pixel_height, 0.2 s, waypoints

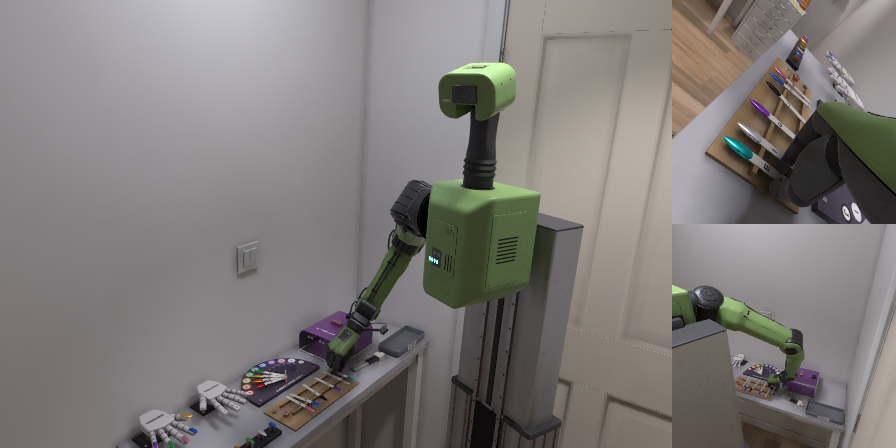R 31 878 1425, -19 98 6, -65 -8 -76, 0, tips 15 35 125, 16 57 125, 6 44 72, -10 40 64. Base. Camera 902, 1 26 96, 100 -3 0

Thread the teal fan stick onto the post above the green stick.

R337370024500500500499t500503500i500497500m500500500r500500499 B500500500
